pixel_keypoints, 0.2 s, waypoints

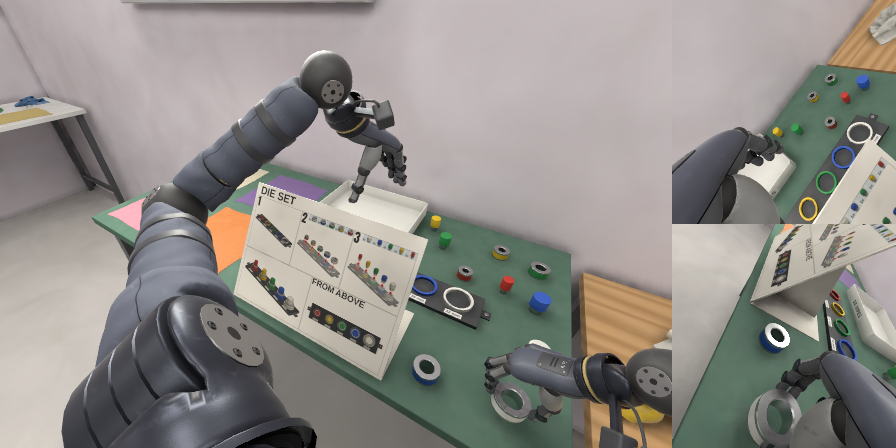R 307 303 519, 0 81 59, -68 -43 59, 51, tips 16 15 124, 24 80 126, 6 80 125, -10 42 57, -22 42 51. L 80 -69 569, 0 81 59, -82 34 -46, 96, tips 15 12 123, 21 -106 124, 4 -106 125, -13 -107 122, -28 -104 102. Base. Head 55 36. Camera 613, 0 -81 -59

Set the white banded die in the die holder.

R701674513691750521658715503t501521496i499489499m500488497r500500500l500500500 L547350500 B500500500
